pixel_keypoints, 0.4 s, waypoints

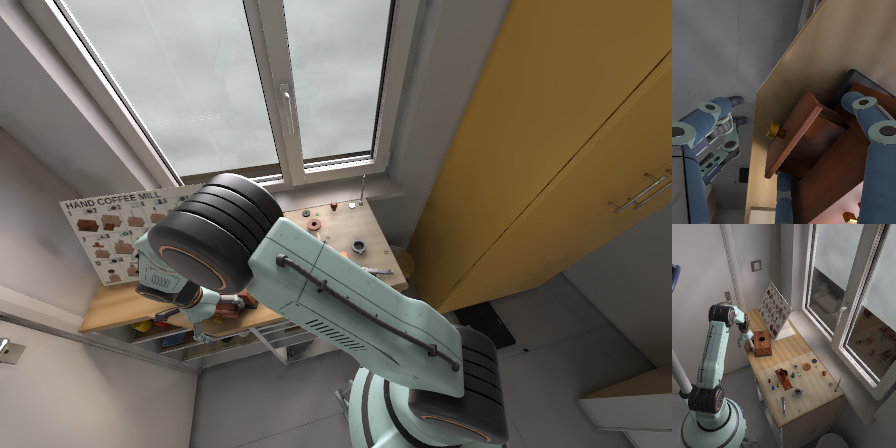R -354 272 673, 3 61 79, 8 -79 60, 124, tips 0 -68 147, 65 35 147, -59 34 146. Base. Camera 733, 0 -65 -76

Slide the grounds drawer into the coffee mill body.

R351622433367672461383609434t500512500i482492499m512494500 B500500500
